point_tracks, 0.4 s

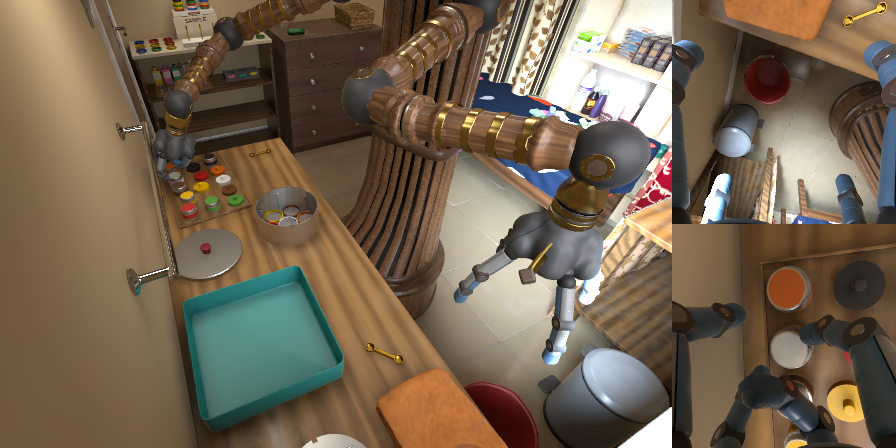R -577 -192 1284, -38 59 71, 86 51 4, 19, tips 0 -64 179, 35 0 179, 0 -26 113, -35 0 179. L 329 125 633, -1 74 67, -100 -1 0, 195, tips 0 110 179, 110 0 179, 0 -110 179, -110 0 179. Base. Camera 798, 1 -74 -67
0: (174.2, 143.7, 1.198)
1: (167.2, 166.1, 1.283)
2: (176.9, 171.8, 1.284)
3: (0.000, -0.064, 0.179)
4: (0.035, 0.000, 0.179)
5: (0.000, -0.026, 0.113)
6: (-0.035, 0.000, 0.179)
10: (551.3, 246.7, 0.552)
11: (461.6, 293.8, 0.633)
12: (584.6, 294.9, 0.633)
13: (0.000, 0.110, 0.179)
14: (0.110, 0.000, 0.179)
15: (0.000, -0.110, 0.179)
16: (-0.110, 0.000, 0.179)
base: (0.000, 0.000, 0.000)

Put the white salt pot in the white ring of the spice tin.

0: (175.8, 148.4, 1.212)
1: (169.1, 170.5, 1.297)
2: (178.7, 176.0, 1.298)
10: (551.2, 246.7, 0.552)
11: (461.5, 293.8, 0.633)
12: (584.6, 294.9, 0.633)
